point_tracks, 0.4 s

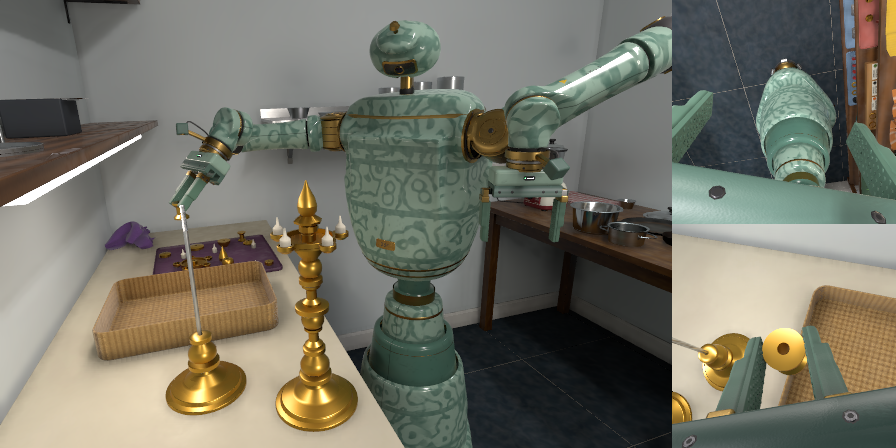R -332 -46 882, -47 84 -27, -71 -18 68, 31. L 330 18 747, 3 96 29, -99 0 12, 110. Base. Camera 523, -3 -96 -28
0: (210.3, 156.9, 0.915)
1: (184.8, 203.4, 0.865)
2: (173.8, 200.0, 0.900)
10: (524.6, 166.8, 0.712)
11: (480.6, 232.9, 0.754)
12: (555.8, 233.2, 0.739)
base: (0.000, 0.000, 0.000)

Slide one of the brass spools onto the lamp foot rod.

0: (209.7, 136.3, 0.825)
1: (180.4, 186.1, 0.779)
2: (174.4, 185.1, 0.791)
10: (524.8, 166.8, 0.712)
11: (480.7, 232.8, 0.754)
12: (556.0, 233.2, 0.739)
